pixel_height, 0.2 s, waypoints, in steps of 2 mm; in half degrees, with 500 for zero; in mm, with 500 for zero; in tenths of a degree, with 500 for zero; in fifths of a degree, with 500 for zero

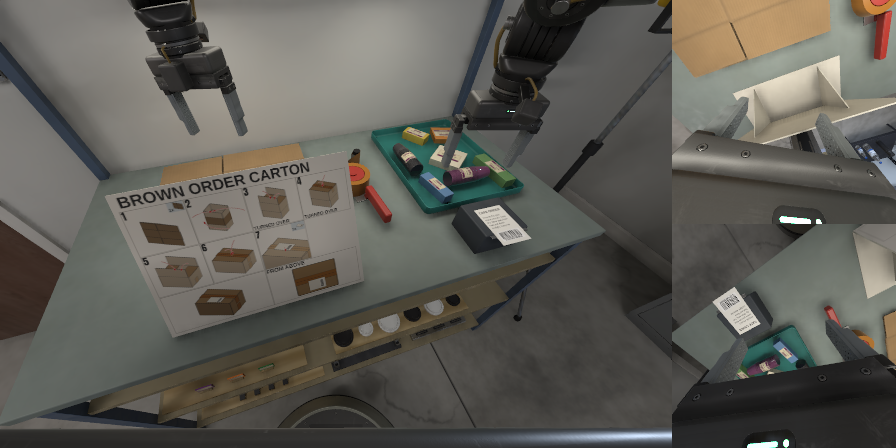R 274 297 419, 0 100 0, -100 0 0, 110. L -222 247 448, 10 99 -7, 97 -12 -23, 95. Base. Head 0 49. Camera 1406, 0 76 65, 100 0 0

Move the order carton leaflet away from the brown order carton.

R477159555 L214132579496527485477 B500500500
